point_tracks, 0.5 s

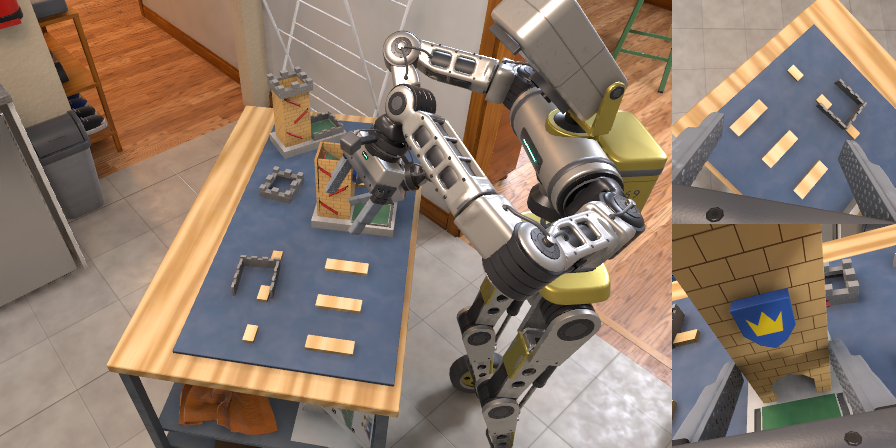R 51 -84 1388, -89 20 41, 18 -68 71, 71. L 14 -30 968, -48 72 50, -39 -68 62, 95. Base. Camera 1001, 0 -72 -69
0: (401.6, 177.6, 1.338)
1: (353.0, 201.0, 1.355)
2: (358.5, 177.5, 1.420)
10: (379.8, 150.6, 0.909)
11: (330.6, 184.1, 1.004)
12: (357.2, 228.6, 0.933)
base: (0.000, 0.000, 0.000)

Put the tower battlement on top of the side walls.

0: (401.8, 177.8, 1.339)
1: (352.8, 203.1, 1.351)
2: (359.1, 176.0, 1.425)
10: (379.8, 150.4, 0.909)
11: (330.6, 184.0, 1.004)
12: (357.2, 228.4, 0.933)
